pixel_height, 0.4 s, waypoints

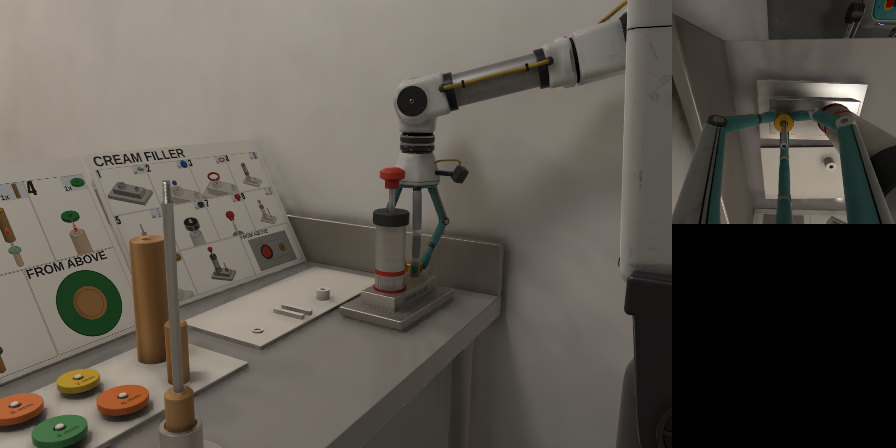R 140 305 1043, 0 100 0, -90 0 -44, 25, tips 0 -19 198, 17 9 199, -15 10 199. Base. Camera 371, 0 22 98, 100 0 0

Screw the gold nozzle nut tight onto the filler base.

R413263067500447500506t500497500i503501500m497502500
